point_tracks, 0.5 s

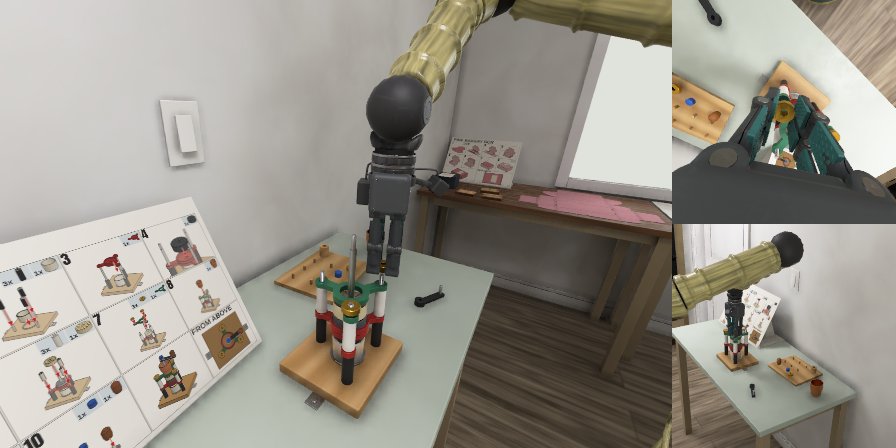R 79 58 503, -3 94 35, -23 34 -91, 23. Base. Camera 423, 3 -94 -35
0: (389.7, 187.0, 0.461)
1: (383.9, 252.9, 0.523)
2: (381.7, 264.4, 0.484)
base: (0.000, 0.000, 0.000)

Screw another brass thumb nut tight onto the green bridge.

0: (388.8, 194.5, 0.465)
1: (382.9, 259.9, 0.524)
2: (381.1, 269.7, 0.492)
